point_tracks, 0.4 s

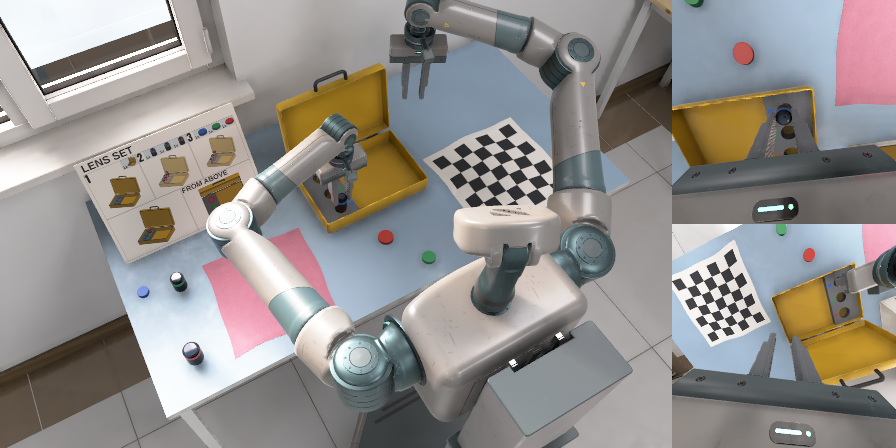R 192 -327 1526, 3 53 85, -100 -1 4, 30. L 14 -72 1644, 3 54 84, -88 41 -23, 29. Base. Camera 1432, -3 -54 -84
0: (416.2, 54.6, 1.425)
1: (422.2, 91.6, 1.525)
2: (402.2, 91.6, 1.527)
10: (339.3, 168.4, 1.543)
11: (332.4, 199.6, 1.638)
12: (348.4, 192.3, 1.649)
base: (0.000, 0.000, 0.000)

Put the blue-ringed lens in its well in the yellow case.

0: (415.4, 54.6, 1.424)
1: (421.5, 91.5, 1.524)
2: (401.5, 91.6, 1.526)
10: (338.7, 168.8, 1.541)
11: (333.9, 199.1, 1.638)
12: (345.8, 193.6, 1.646)
